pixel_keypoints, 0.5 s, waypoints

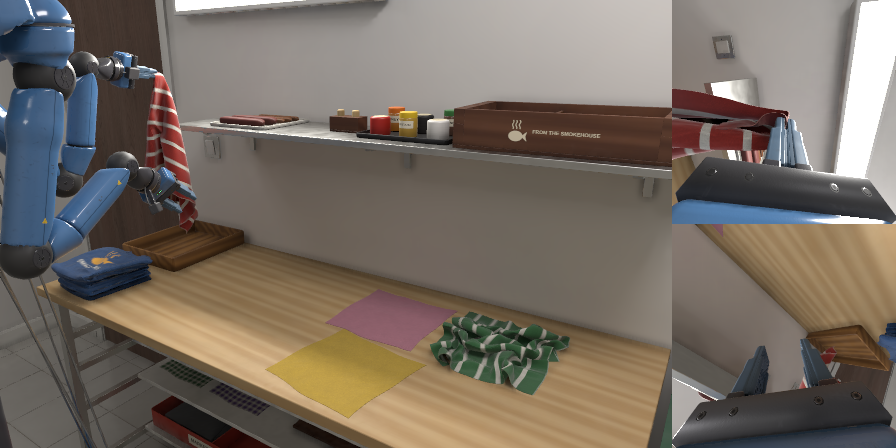R -422 -63 1514, 44 34 83, -75 64 14, 45. L -566 -462 1668, 53 -14 84, 24 -92 -31, 3. Base. Camera 724, -2 -95 -30

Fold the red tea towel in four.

R317439500 L282269500316271501315278499 B486386500
